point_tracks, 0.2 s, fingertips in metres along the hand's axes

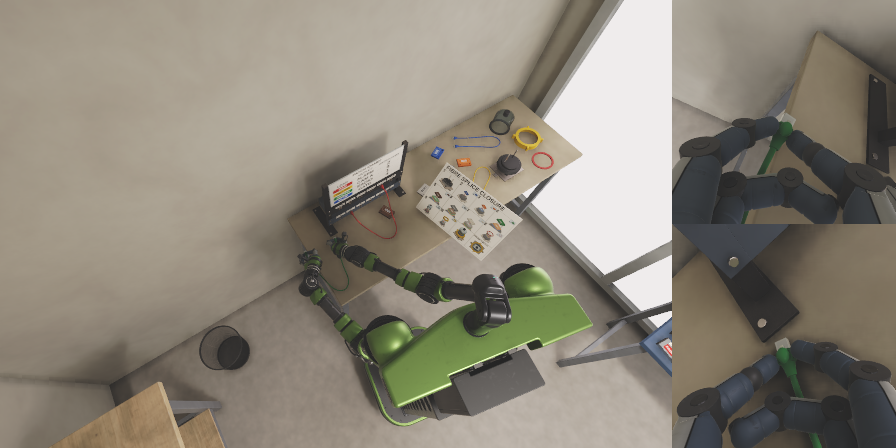R -4 88 1846, -22 -26 94, 96 11 25, 0, tips 0 -13 146, 12 14 147, -12 -22 97. L -139 151 1765, -29 -28 91, 63 -77 -3, 0, tips 0 10 146, 12 -13 147, -12 22 97. Base. Camera 2552, -5 -44 -89
0: (339.5, 247.7, 1.733)
1: (332.2, 240.0, 1.843)
2: (336.0, 240.3, 1.848)
3 thumb: (0.000, -0.013, 0.146)
4 index: (0.012, 0.014, 0.147)
5 middle: (-0.012, -0.022, 0.097)
10: (312.4, 263.2, 1.655)
11: (307.8, 252.3, 1.765)
12: (305.2, 255.5, 1.765)
13 thumb: (0.000, 0.010, 0.146)
14 index: (0.012, -0.013, 0.147)
15 middle: (-0.012, 0.022, 0.097)
base: (0.000, 0.000, 0.000)

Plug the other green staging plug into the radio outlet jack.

0: (339.6, 247.7, 1.734)
1: (332.3, 240.0, 1.845)
2: (336.0, 240.4, 1.850)
3 thumb: (0.000, -0.012, 0.147)
4 index: (0.012, -0.006, 0.136)
10: (312.3, 263.2, 1.655)
11: (307.8, 252.3, 1.765)
12: (305.2, 255.4, 1.765)
13 thumb: (0.000, 0.001, 0.142)
14 index: (0.012, 0.004, 0.140)
